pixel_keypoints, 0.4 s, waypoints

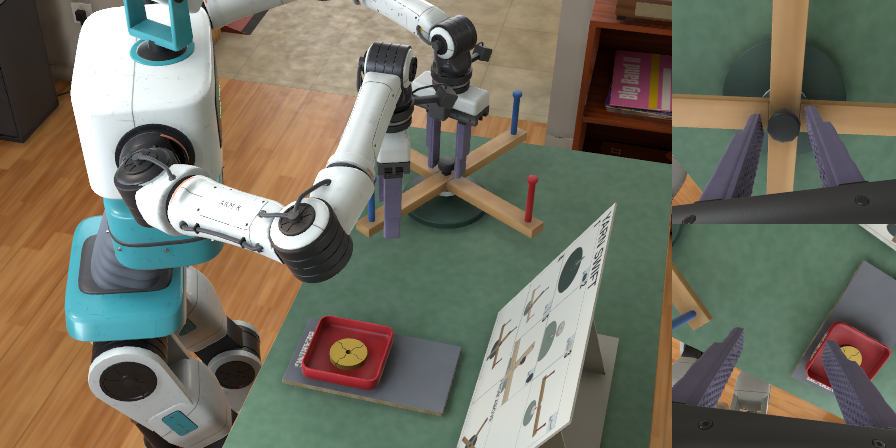R 82 -19 1589, 3 77 63, 6 63 -77, 80. L 200 -107 1859, 3 77 63, 81 36 -47, 43. Base. Camera 1183, -3 -77 -63

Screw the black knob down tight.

R552385500 L612326500615411507603408493 B500500500
